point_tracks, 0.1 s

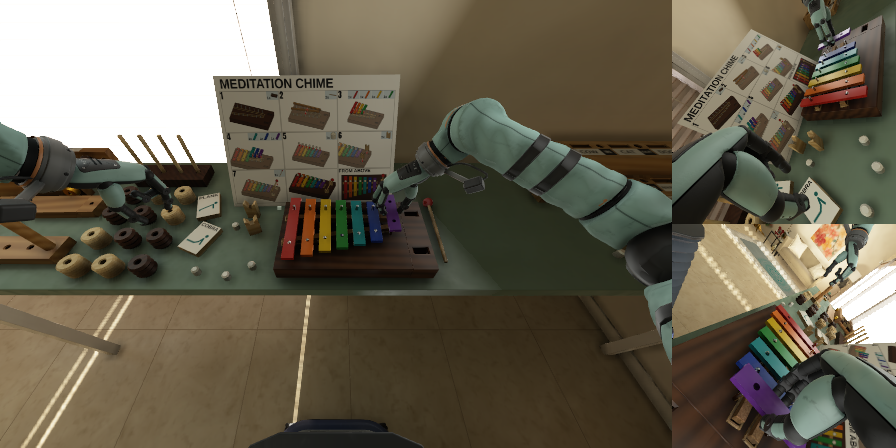R 119 -31 502, 0 62 78, -100 2 -2, 20, tips 13 22 105, 18 54 105, 3 54 105. L -301 -21 388, 0 64 77, -58 62 -53, 17, tips 12 -19 105, 12 -60 106, 5 -37 62. Base. Head 0 34. Camera 1234, 0 -64 -77
0: (403.5, 162.3, 0.407)
1: (399.8, 208.3, 0.502)
2: (381.4, 208.7, 0.501)
3: (0.013, 0.022, 0.105)
4: (0.018, 0.054, 0.105)
5: (0.003, 0.054, 0.105)
10: (97.2, 145.5, 0.296)
11: (142.3, 217.2, 0.379)
12: (164.1, 204.0, 0.398)
13: (0.012, -0.019, 0.105)
14: (0.012, -0.060, 0.106)
15: (0.005, -0.037, 0.062)
base: (0.000, 0.000, 0.000)
head: (0.001, 0.590)

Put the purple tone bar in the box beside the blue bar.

0: (402.8, 164.6, 0.411)
1: (395.8, 209.7, 0.505)
2: (384.2, 210.0, 0.505)
3: (0.014, 0.033, 0.102)
4: (0.018, 0.048, 0.103)
5: (0.003, 0.050, 0.104)
10: (97.3, 145.5, 0.296)
11: (142.2, 217.3, 0.378)
12: (164.2, 204.0, 0.398)
14: (0.012, -0.059, 0.106)
head: (0.002, 0.589)
